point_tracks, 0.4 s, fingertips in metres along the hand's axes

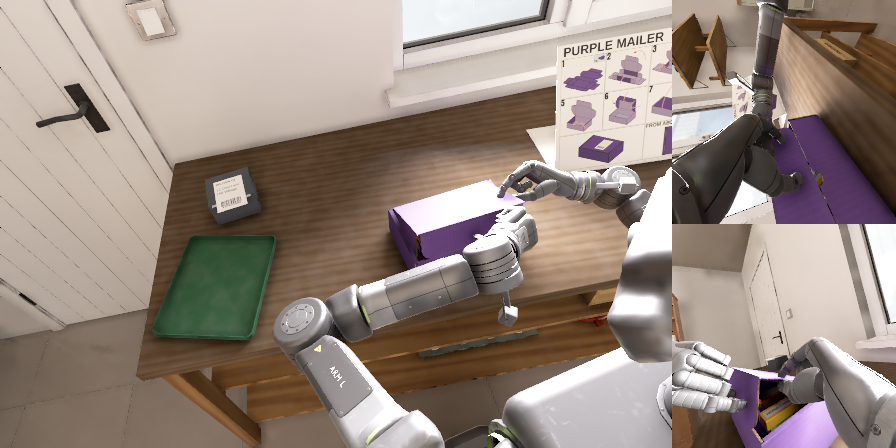R 352 -53 843, -83 55 10, -55 -83 2, 0, tips 11 44 123, 17 58 124, 7 45 63, -10 43 56, -22 42 51. L 315 16 804, -11 -15 98, -96 28 -7, 33, tips 18 -14 124, 16 -80 125, 6 -43 75, -10 -40 66, -21 -39 60. Base. Camera 770, -14 -64 -75
0: (555.7, 164.8, 0.831)
1: (507.2, 201.5, 0.843)
2: (501.9, 193.5, 0.843)
3 thumb: (0.011, 0.044, 0.123)
4 index: (0.017, 0.058, 0.124)
5 middle: (0.007, 0.045, 0.063)
6 ring: (-0.010, 0.043, 0.056)
7 little: (-0.022, 0.042, 0.051)
10: (529.2, 243.3, 0.687)
11: (481.4, 235.1, 0.803)
12: (506.4, 227.6, 0.806)
13 thumb: (0.018, -0.014, 0.124)
14 index: (0.016, -0.080, 0.125)
15 middle: (0.006, -0.043, 0.075)
16 ring: (-0.010, -0.040, 0.066)
17 little: (-0.021, -0.039, 0.060)
base: (0.000, 0.000, 0.000)

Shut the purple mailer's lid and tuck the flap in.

0: (555.4, 165.7, 0.829)
1: (507.1, 202.9, 0.842)
2: (501.6, 194.7, 0.842)
3 thumb: (0.023, 0.078, 0.103)
4 index: (0.023, 0.025, 0.106)
6 ring: (-0.010, 0.042, 0.056)
7 little: (-0.021, 0.042, 0.051)
10: (525.1, 240.2, 0.696)
11: (478.9, 231.0, 0.812)
12: (502.4, 223.9, 0.815)
13 thumb: (0.014, -0.016, 0.124)
14 index: (0.015, -0.079, 0.126)
16 ring: (-0.010, -0.040, 0.067)
17 little: (-0.021, -0.039, 0.059)
